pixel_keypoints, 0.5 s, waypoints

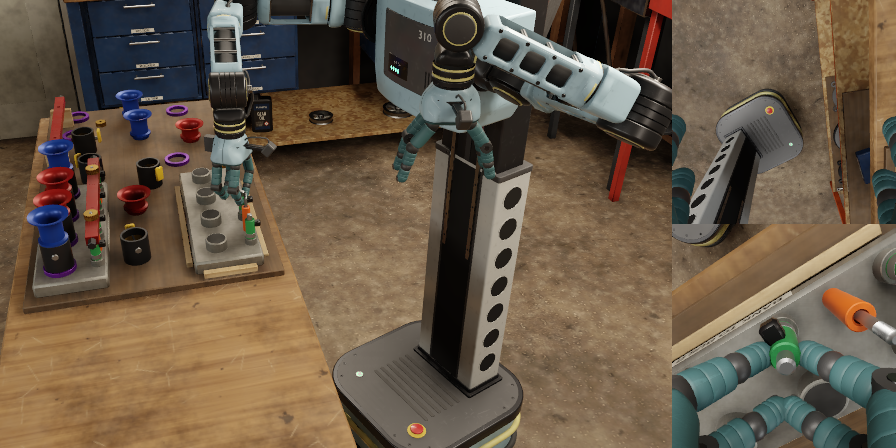R -205 -58 1490, -2 86 51, -27 48 -83, 10, tips 19 -13 128, 19 14 130, -19 5 127, -19 -4 127. L 162 -86 1119, -1 84 54, -100 4 -8, 112, tips 19 66 131, 19 -66 131, -19 -66 131, -19 66 131. Base. Camera 1702, 1 -84 -54

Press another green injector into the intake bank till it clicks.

R395372500402449502395462497t500495501i500505501m500505501r500495501 L613301500 B500500500
